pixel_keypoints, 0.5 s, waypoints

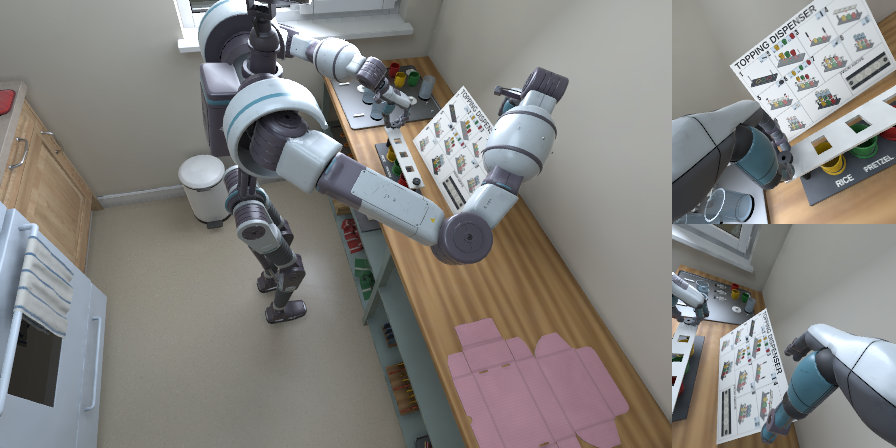R 521 -307 1199, -6 56 82, 34 -77 55, 119, tips 21 -14 152, 30 130 154, 6 130 155. L 232 -403 1534, -4 57 82, -98 15 -15, 19, tips 21 -37 153, 30 -77 155, 6 -75 154. Base. Camera 2012, 7 -56 -83

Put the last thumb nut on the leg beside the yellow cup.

R681304500t500500500i500500500 L561314505553352505559351504t500501500i500499500m500499500 B500500500
